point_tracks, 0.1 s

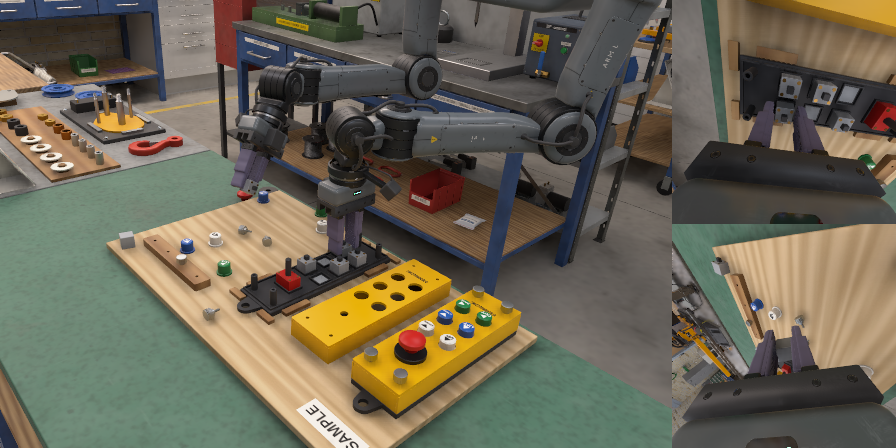R -176 -77 1110, -32 94 -12, 53 28 80, 23. L 14 34 1038, -5 88 46, -75 28 -61, 30. Base. Camera 565, 5 -88 -47
0: (264.6, 125.7, 1.124)
1: (236.1, 179.3, 1.093)
2: (250.7, 186.8, 1.127)
10: (346.5, 180.3, 0.982)
11: (332.3, 245.8, 1.023)
12: (352.7, 237.6, 1.053)
base: (0.000, 0.000, 0.000)

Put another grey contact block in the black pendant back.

0: (264.5, 125.5, 1.124)
1: (240.3, 181.2, 1.100)
2: (247.4, 184.8, 1.117)
10: (346.6, 179.7, 0.982)
11: (329.3, 246.5, 1.018)
12: (355.6, 236.0, 1.057)
